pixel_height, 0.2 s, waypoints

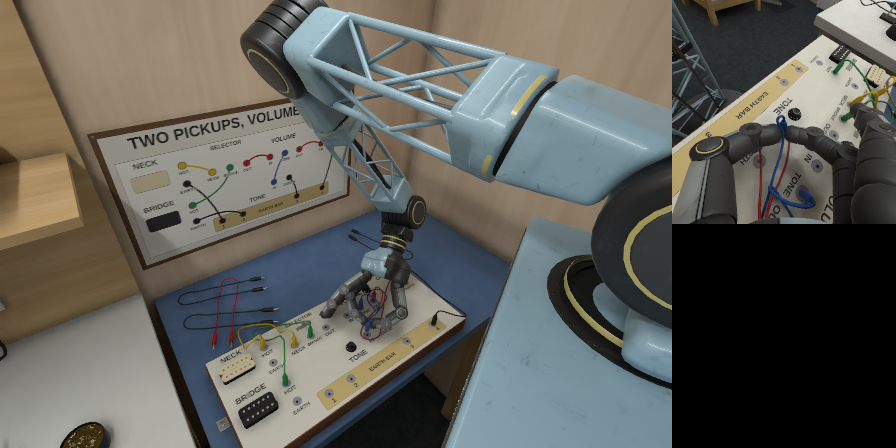R 82 648 512, -32 64 -70, -94 -13 31, 2, tips 0 -15 159, 30 95 176, 0 11 162, -30 95 176. Base. Camera 724, 1 59 81, 100 -2 0

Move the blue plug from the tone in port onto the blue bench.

R367320087500500500498t500516490i500496501m500475483r500496501
